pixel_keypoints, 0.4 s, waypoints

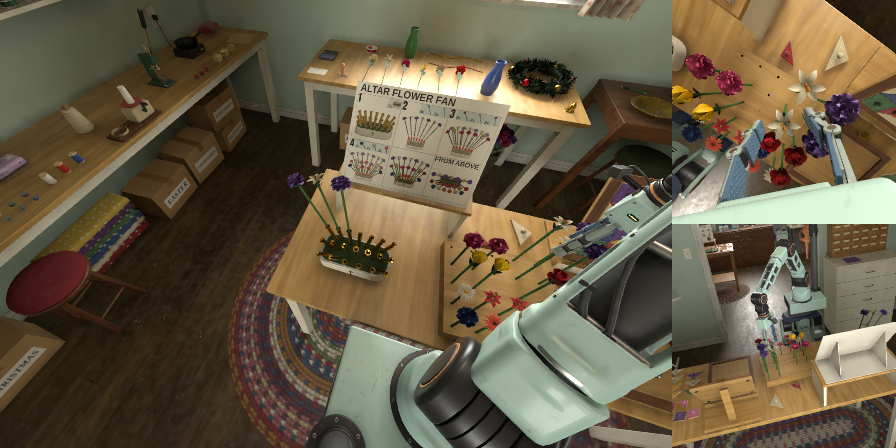R 580 46 609, -10 50 86, 86 -39 33, 71. Base. Camera 787, 0 -57 -82

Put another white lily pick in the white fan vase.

R787488500726534507740518493
